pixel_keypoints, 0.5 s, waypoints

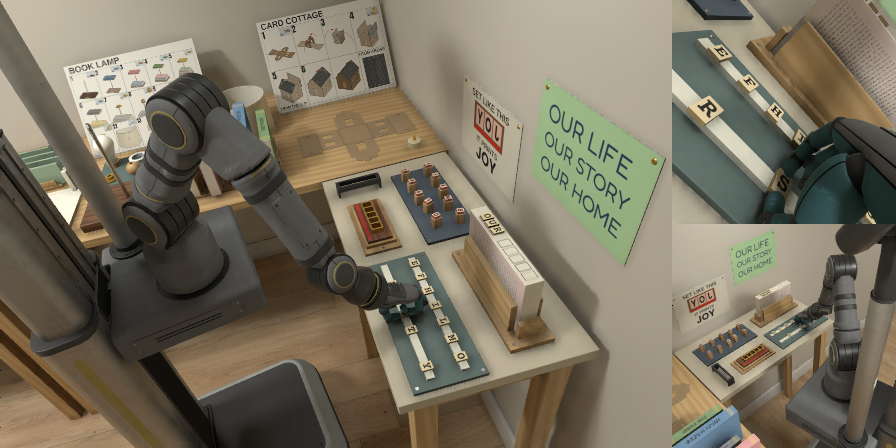R 131 175 852, 21 73 65, 96 -29 2, 7, tips 15 24 90, 15 52 91, 5 37 58. Base. Camera 713, -15 -74 -65

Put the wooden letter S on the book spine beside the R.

R570521434571596440581592440t500504498i501495498m500501496 B500500500
